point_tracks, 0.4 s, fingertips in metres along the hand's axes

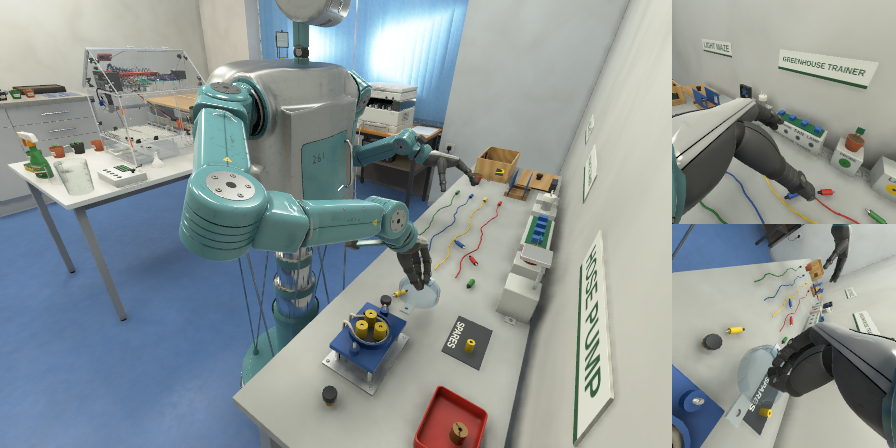R 187 125 703, 29 92 27, 55 -40 74, 10, tips 15 32 124, 24 58 125, 6 57 125. L 388 -124 1002, 31 91 -29, -94 23 -26, 96, tips 15 12 123, 21 -106 124, 4 -106 125. Base. Camera 575, 4 -87 -49
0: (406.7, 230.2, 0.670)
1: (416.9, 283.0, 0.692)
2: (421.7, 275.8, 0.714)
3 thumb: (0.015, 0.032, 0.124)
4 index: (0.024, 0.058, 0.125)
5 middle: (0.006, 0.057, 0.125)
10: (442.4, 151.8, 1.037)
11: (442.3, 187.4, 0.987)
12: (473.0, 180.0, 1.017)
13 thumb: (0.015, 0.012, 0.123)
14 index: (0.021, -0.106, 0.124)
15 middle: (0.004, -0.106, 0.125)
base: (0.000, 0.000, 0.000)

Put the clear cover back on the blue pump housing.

0: (374.2, 229.9, 0.601)
1: (388.4, 286.8, 0.628)
2: (392.3, 281.3, 0.643)
3 thumb: (0.016, 0.043, 0.121)
4 index: (0.022, 0.051, 0.124)
5 middle: (0.006, 0.052, 0.123)
10: (442.4, 151.7, 1.037)
11: (442.3, 187.3, 0.987)
12: (473.0, 179.9, 1.017)
